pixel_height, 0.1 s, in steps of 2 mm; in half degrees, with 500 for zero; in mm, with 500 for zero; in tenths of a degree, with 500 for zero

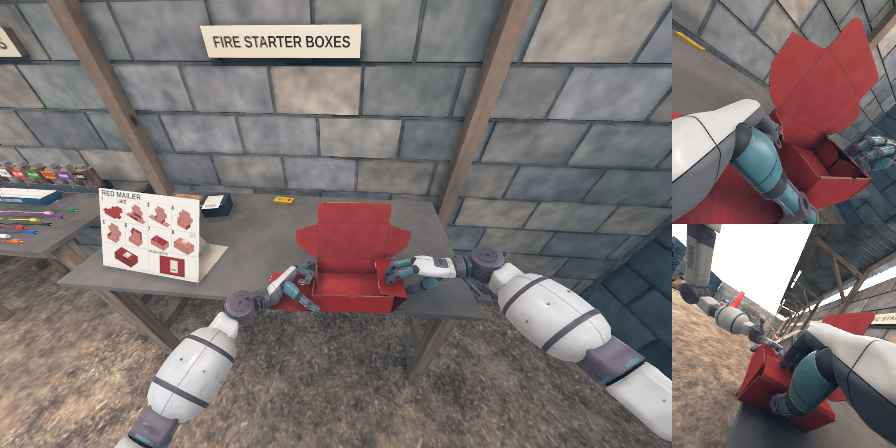R 196 588 434, -64 77 6, -76 -64 8, 51, tips 22 22 154, 30 93 154, 6 93 154. L -56 635 465, 95 30 -5, -8 11 -99, 113, tips 33 27 147, 30 -52 80, 7 -160 148. Base. Camera 1456, 0 62 78, 100 0 0

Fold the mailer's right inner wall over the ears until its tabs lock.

R397284434500500500499t500500500i500500501m500500500 L319285410500500500485t499497501i500500500m501507503 B500500500
